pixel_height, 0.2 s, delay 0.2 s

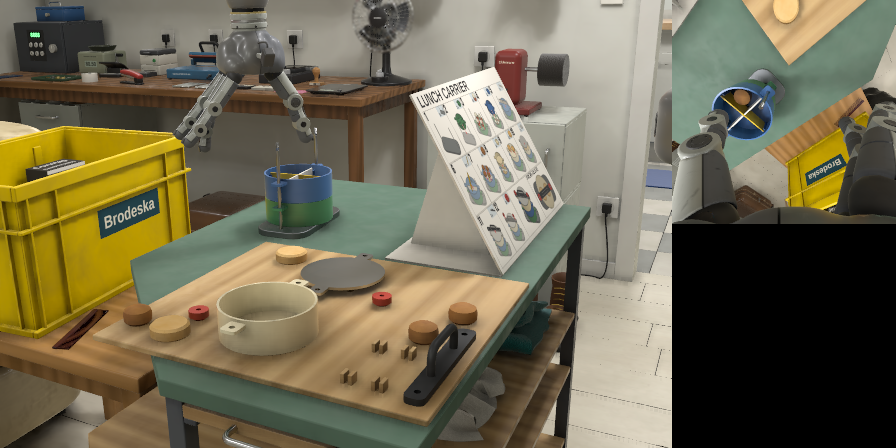R -143 235 1269, 1 100 0, -94 1 -35, 152, tips 0 -90 177, 30 119 162, 0 89 178, -30 123 159. Base. Camera 415, -1 30 95, 100 2 0

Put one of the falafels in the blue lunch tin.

R257165125500500501500t500497499i500506494m500501500r500502498
